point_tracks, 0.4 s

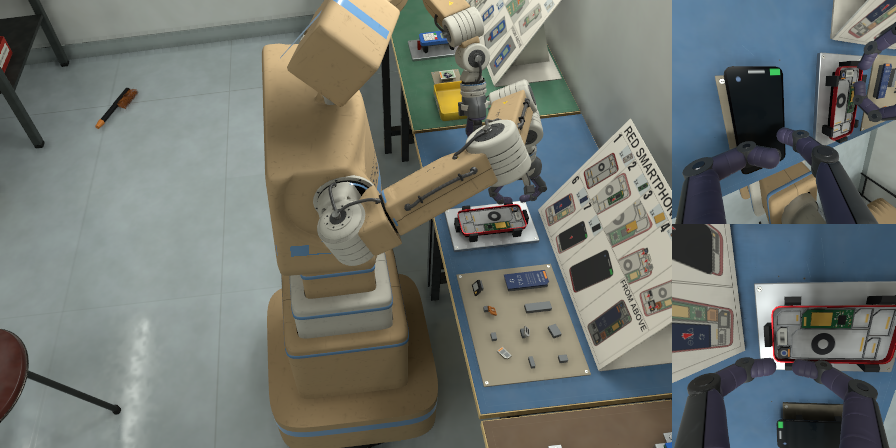R 415 -50 1495, 13 63 76, -99 11 8, 15, tips 0 -16 130, 0 16 130. L 340 -167 1576, 12 92 37, 4 37 -93, 0, tips 0 0 146, 0 -11 109. Base. Camera 1201, -9 -64 -77
0: (519.0, 164.9, 1.404)
1: (522.4, 200.5, 1.494)
2: (506.9, 202.3, 1.497)
3: (0.000, -0.016, 0.130)
4: (0.000, 0.016, 0.130)
10: (473.0, 105.4, 1.532)
11: (475.9, 155.3, 1.567)
12: (473.9, 153.1, 1.585)
13: (0.000, 0.000, 0.146)
14: (0.000, -0.011, 0.109)
base: (0.000, 0.000, 0.000)

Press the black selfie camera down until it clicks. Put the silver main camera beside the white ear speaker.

0: (519.3, 163.2, 1.397)
1: (522.5, 199.2, 1.487)
2: (507.1, 200.8, 1.490)
3: (0.000, -0.015, 0.130)
4: (0.000, 0.015, 0.130)
10: (473.1, 105.4, 1.531)
11: (475.9, 155.3, 1.567)
12: (473.9, 153.1, 1.585)
14: (0.000, -0.012, 0.109)
